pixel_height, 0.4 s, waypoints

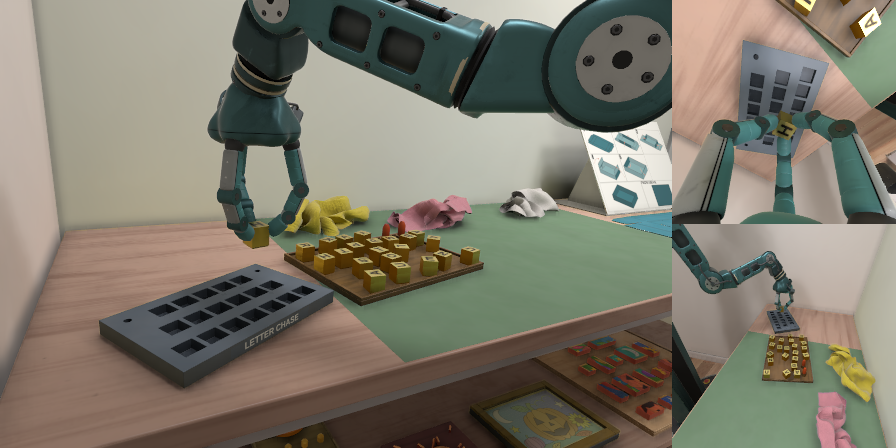R -86 135 476, 1 100 0, 62 -1 -78, 21, tips 0 -17 151, 17 10 152, -17 10 152. Camera 248, 1 26 96, 100 -6 0

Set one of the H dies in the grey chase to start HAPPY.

R177226113500472502485t500505497i487496495m514496494
